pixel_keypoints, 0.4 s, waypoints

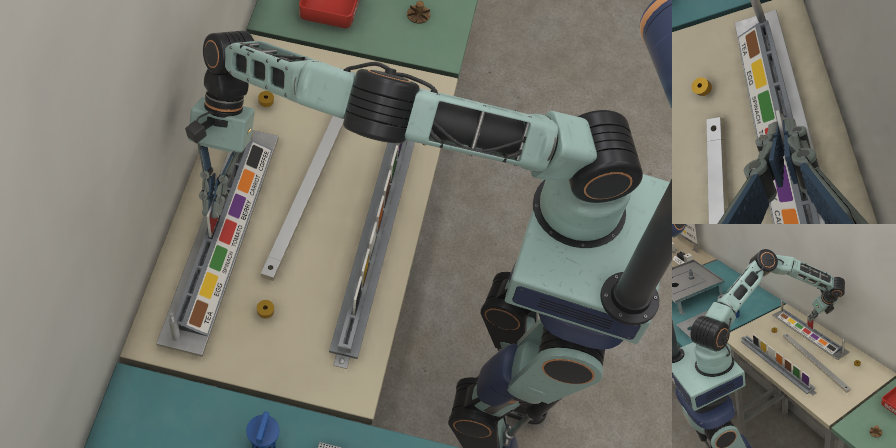R -213 -33 1933, -15 87 48, -97 -23 11, 3. Base. Camera 2585, 3 -52 -85

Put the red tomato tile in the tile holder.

R385386509382480509372477508 B500500500
